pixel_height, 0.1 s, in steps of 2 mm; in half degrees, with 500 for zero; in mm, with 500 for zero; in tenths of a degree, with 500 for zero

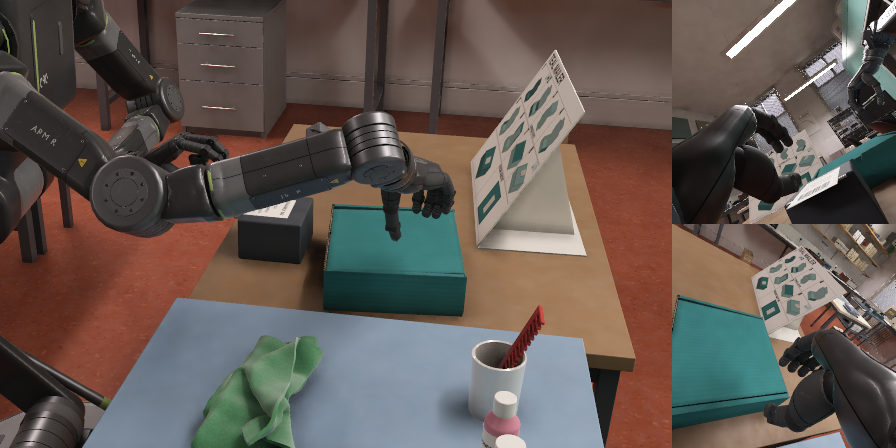R 118 530 1143, 8 96 26, 57 -26 78, 51, tips 15 14 124, 21 80 125, 4 80 126, -12 80 122, -27 82 109. L -189 570 1391, 92 36 -18, -35 93 6, 34, tips 15 -22 125, 24 -71 125, 6 -71 125, -10 -40 66, -21 -39 60. Base. Camera 1468, 1 43 90, 100 -3 0

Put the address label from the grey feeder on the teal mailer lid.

R407218469500500500499t500500500i500500500m500500499r500500500l500500500 L211185438499497489500t500500500i500500500m500500500r500500500l500500500 B500500500
